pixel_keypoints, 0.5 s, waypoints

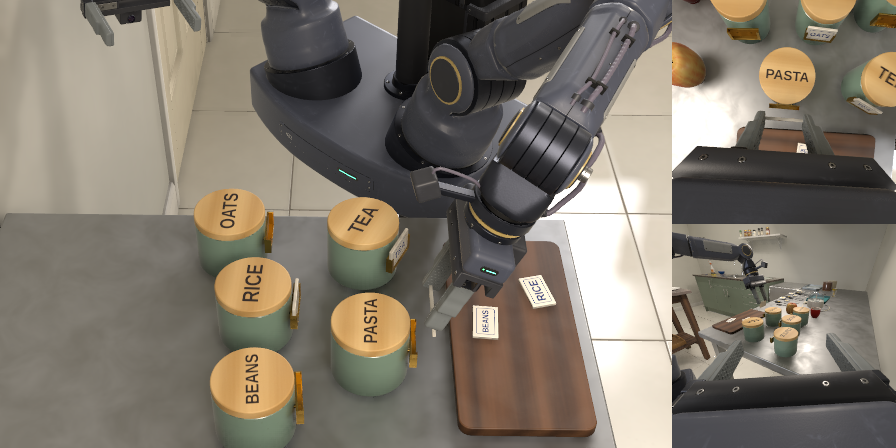R -244 -260 1345, 47 67 -58, -87 24 -42, 110. L 108 80 1090, -39 68 62, 3 -67 74, 49. Camera 903, 0 -75 -67

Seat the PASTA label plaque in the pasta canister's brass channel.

R286140500362195500269218500 L651507507591587502593646509
